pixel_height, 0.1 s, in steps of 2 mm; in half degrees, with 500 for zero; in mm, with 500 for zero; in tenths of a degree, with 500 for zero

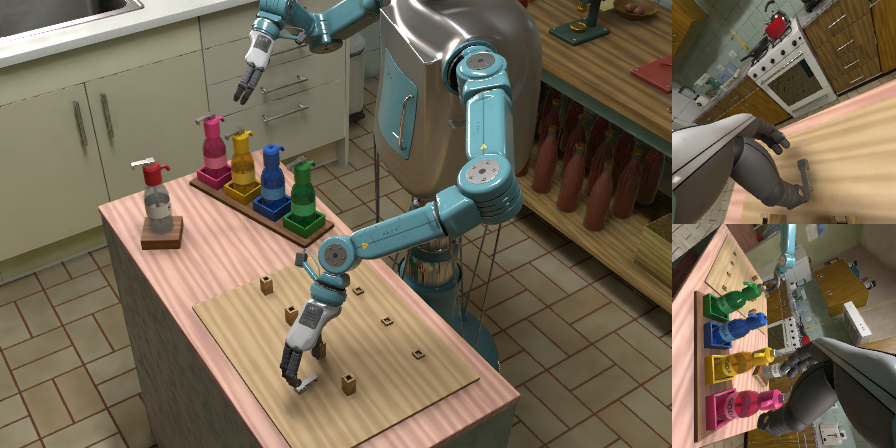R -212 988 1687, -44 88 -16, -5 -20 -98, 67, tips 15 6 124, 21 88 126, 4 87 126. L -56 1152 999, 0 100 0, 51 -1 86, 60, tips 15 -9 125, 24 -84 126, 6 -84 125. Base. Camera 2098, 0 63 77, 100 0 0

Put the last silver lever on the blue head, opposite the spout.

Rt500500500i500500500 L304365471500518501499t500499500i500501500m500501500 B500500500
